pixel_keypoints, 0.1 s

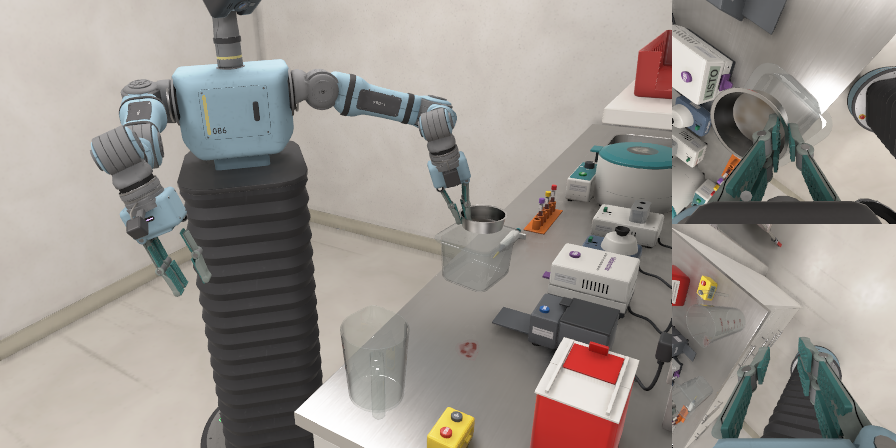R -242 86 912, 38 86 35, -92 35 15, 36. L 293 -20 1277, 34 83 43, -94 28 20, 9. Camera 708, -5 -91 -42

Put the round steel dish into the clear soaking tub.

R319483500369568500339584500 L614421510621487515629483518
